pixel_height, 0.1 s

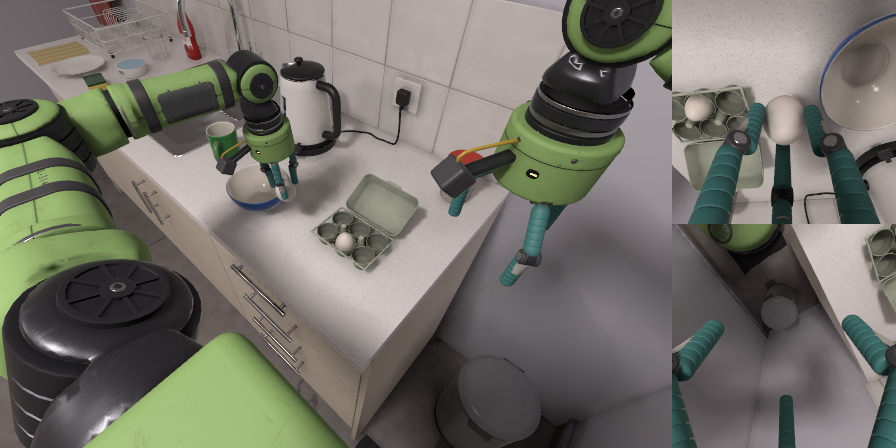R 186 284 235, 0 100 0, -74 0 68, 102. L -108 444 512, 9 99 7, -92 6 38, 39. Camera 580, 0 74 67, 100 0 0

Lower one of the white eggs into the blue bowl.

R499238296 L253174142506500493496
